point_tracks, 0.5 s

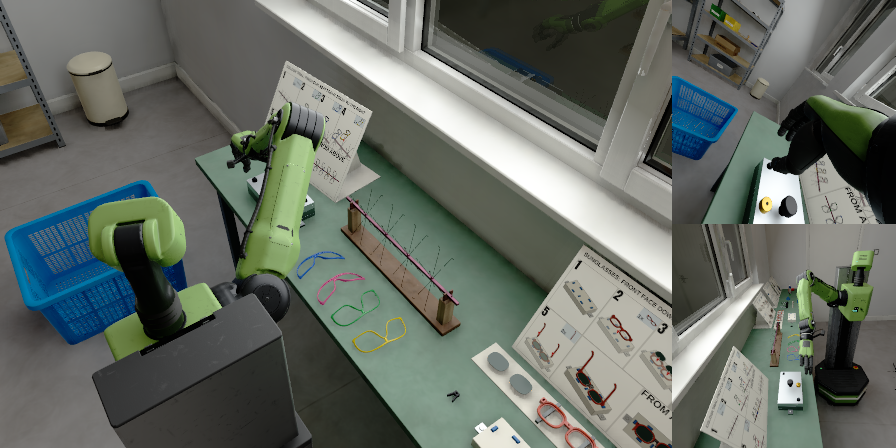R -264 -176 1588, -12 48 87, -42 -82 39, 36, tips 15 22 125, 24 72 125, 7 72 125, -10 40 66. Base. Camera 1151, -3 -72 -69
0: (240.6, 134.6, 1.483)
1: (245.2, 168.4, 1.577)
2: (238.2, 153.2, 1.599)
3: (0.015, 0.022, 0.125)
4: (0.024, 0.072, 0.125)
5: (0.007, 0.072, 0.125)
6: (-0.010, 0.040, 0.066)
base: (0.000, 0.000, 0.000)

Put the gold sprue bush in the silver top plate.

0: (239.0, 133.1, 1.475)
1: (243.6, 166.4, 1.570)
2: (236.4, 151.0, 1.590)
4: (0.024, 0.073, 0.125)
